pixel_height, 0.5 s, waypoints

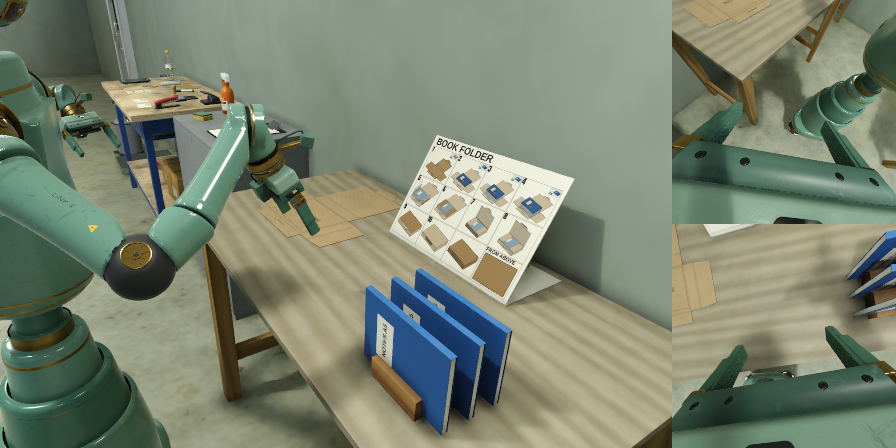R -78 374 819, 37 90 22, 53 0 -85, 110. L -743 397 1398, 62 67 -41, -55 -1 -83, 110. Base. Camera 592, 0 43 90, 100 1 0

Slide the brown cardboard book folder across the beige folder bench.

R297216218 L098147196 B532477465
